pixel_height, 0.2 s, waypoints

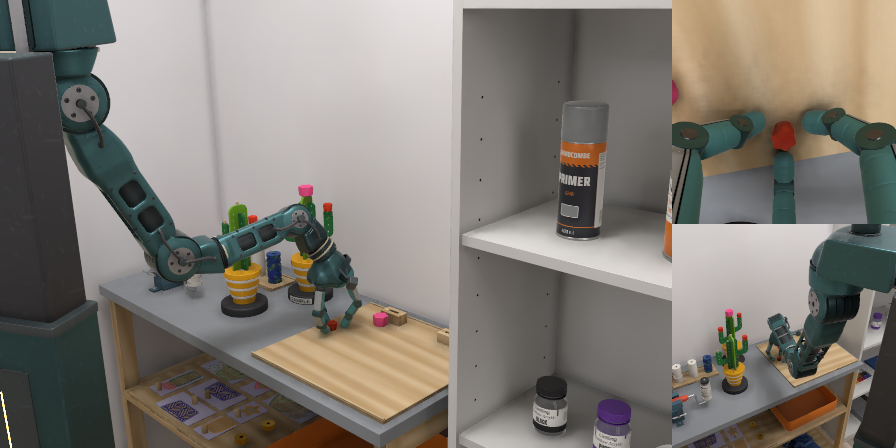R -32 699 1528, 0 100 0, -100 0 0, 36, tips 0 -26 153, 23 13 153, -23 13 152. Base. Camera 724, -1 30 95, 100 3 0

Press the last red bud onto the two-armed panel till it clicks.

R331321026500500500478t500513500i490494500m508495500
